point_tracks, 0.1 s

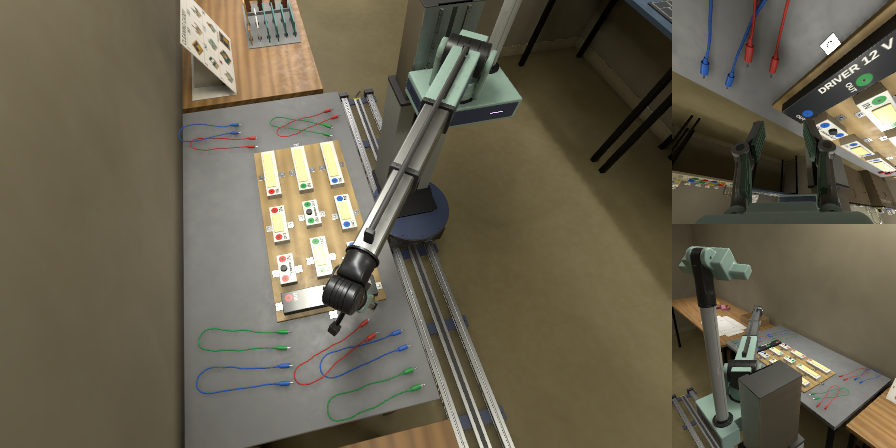R 78 204 1005, 28 22 93, -82 -45 35, 49. Base. Camera 1096, 0 -52 -86
0: (353.3, 295.8, 0.893)
1: (374.3, 304.2, 0.993)
2: (352.9, 290.9, 1.017)
base: (0.000, 0.000, 0.000)

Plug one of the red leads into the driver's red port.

0: (347.6, 312.9, 0.917)
1: (371.5, 320.1, 1.012)
2: (353.8, 302.7, 1.040)
